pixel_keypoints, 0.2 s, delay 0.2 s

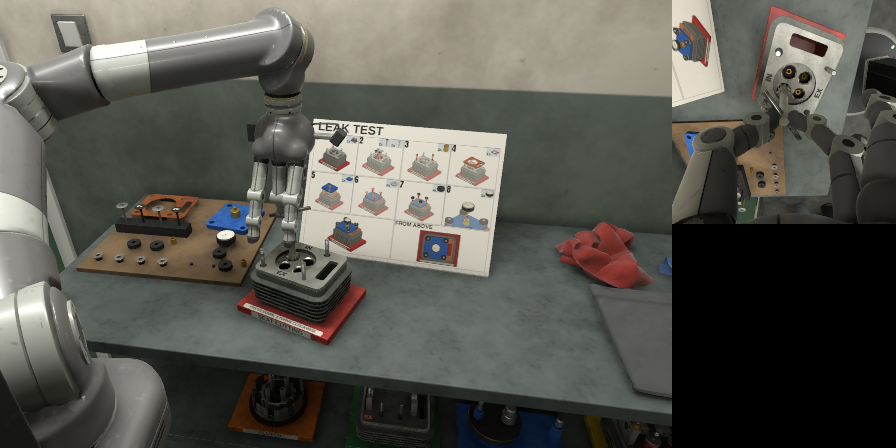R -84 -32 862, 0 86 51, -23 50 -84, 5, tips 0 -16 174, 30 95 177, 0 13 176, -30 99 175. Base. Camera 622, 0 -86 -52

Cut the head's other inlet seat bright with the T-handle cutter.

R449377498450468494456473503t500534480i500500500m500451465r500500500 B500500500
